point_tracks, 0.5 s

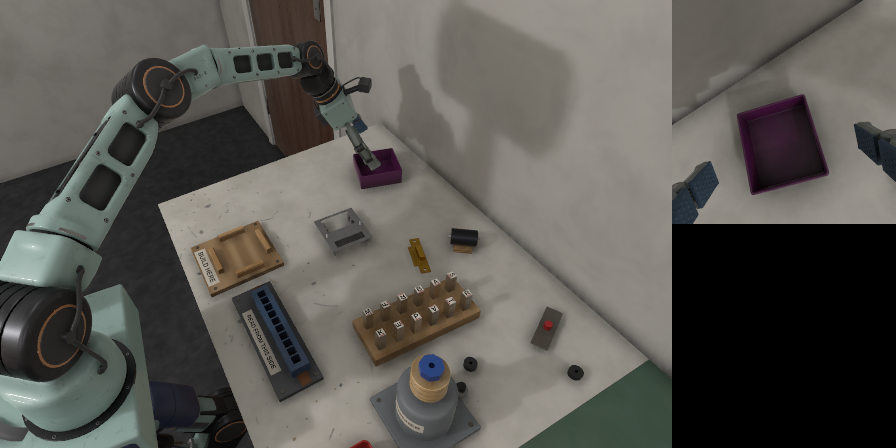R 81 -185 1137, 53 52 67, 16 71 -68, 135. Base. Camera 779, -6 -70 -71
0: (342.8, 112.8, 1.057)
1: (362.0, 128.2, 1.190)
2: (375.3, 166.6, 1.084)
base: (0.000, 0.000, 0.000)

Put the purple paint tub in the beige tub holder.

0: (344.1, 115.2, 1.070)
1: (363.2, 132.0, 1.199)
2: (376.4, 166.3, 1.100)
